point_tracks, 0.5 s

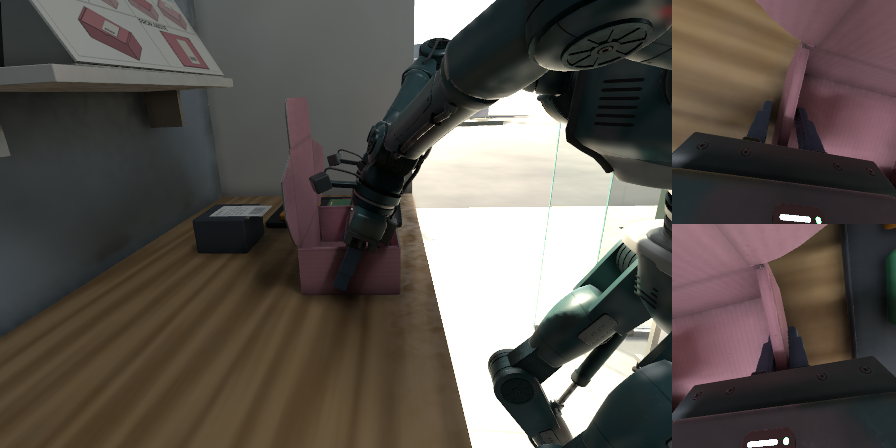R 27 18 826, -35 88 32, 7 -32 95, 13. L 10 80 607, -34 88 33, 7 -33 94, 33. Base. Camera 303, -5 -95 -32
0: (368.6, 180.1, 0.787)
1: (347.3, 234.2, 0.810)
2: (347.9, 229.0, 0.841)
10: (370.0, 205.7, 0.567)
11: (342.5, 266.5, 0.632)
12: (340.6, 281.9, 0.582)
base: (0.000, 0.000, 0.000)

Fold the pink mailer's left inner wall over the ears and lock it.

0: (368.4, 184.1, 0.789)
1: (346.7, 237.7, 0.813)
2: (347.4, 232.3, 0.844)
10: (390.8, 146.2, 0.491)
11: (356.4, 226.3, 0.540)
12: (356.3, 231.3, 0.521)
